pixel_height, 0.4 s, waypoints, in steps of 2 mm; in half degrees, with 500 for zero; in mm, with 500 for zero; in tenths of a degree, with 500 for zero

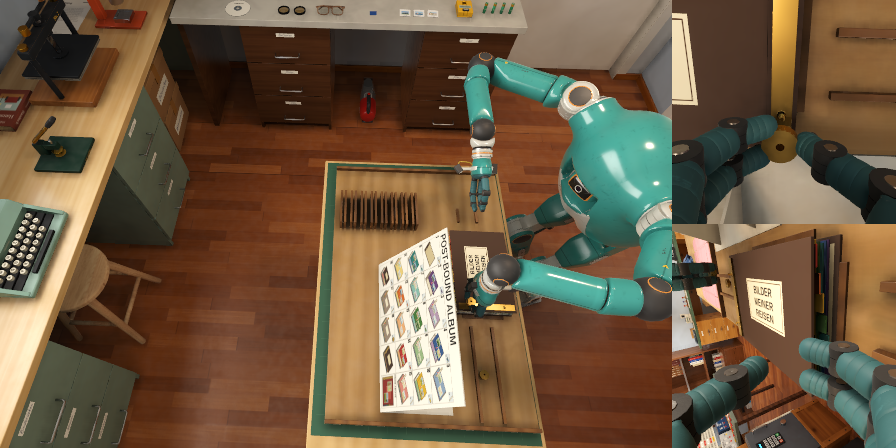R 449 1089 653, -2 51 -86, 3 86 51, 20, tips 0 -19 145, 12 18 147, -12 18 146. L 381 1103 353, 0 100 0, -6 0 -100, 12, tips 0 15 145, 12 -13 146, -12 -16 147. Base. Camera 2002, 0 88 48, 100 0 0

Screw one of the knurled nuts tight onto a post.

R479206456501500500499t500501500i500500500m500500501 L472303440500499500488t500479490i500516493m500519492 B500500500
